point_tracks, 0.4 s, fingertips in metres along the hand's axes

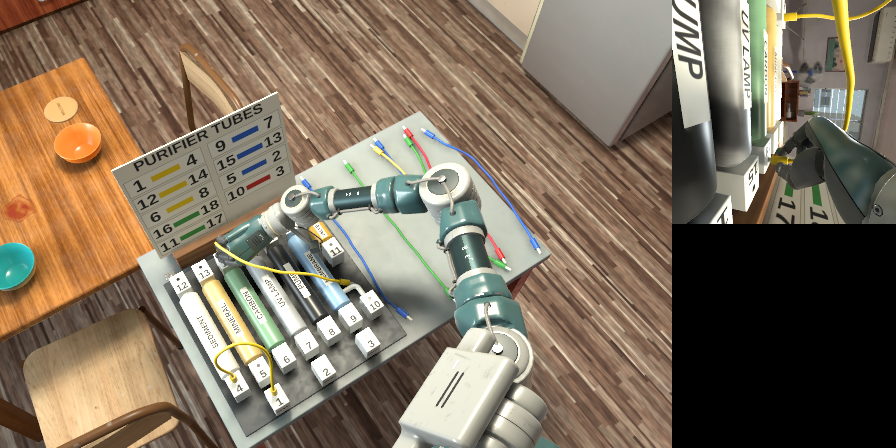R -251 61 1370, -72 7 69, -46 69 -56, 0, tips 12 38 123, 16 58 126, 7 45 63, -10 43 56, -22 41 51. Base. Camera 2092, -1 -50 -87
0: (256.0, 247.9, 1.288)
1: (224.3, 247.2, 1.376)
2: (219.3, 253.7, 1.365)
3 thumb: (0.012, 0.038, 0.123)
4 index: (0.016, 0.058, 0.126)
5 middle: (0.007, 0.045, 0.063)
6 ring: (-0.010, 0.043, 0.056)
7 little: (-0.022, 0.041, 0.051)
base: (0.000, 0.000, 0.000)

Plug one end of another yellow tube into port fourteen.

0: (259.0, 250.4, 1.305)
1: (227.4, 249.2, 1.393)
2: (222.3, 255.7, 1.382)
3 thumb: (0.021, 0.079, 0.099)
4 index: (0.026, 0.015, 0.098)
7 little: (-0.021, 0.042, 0.052)
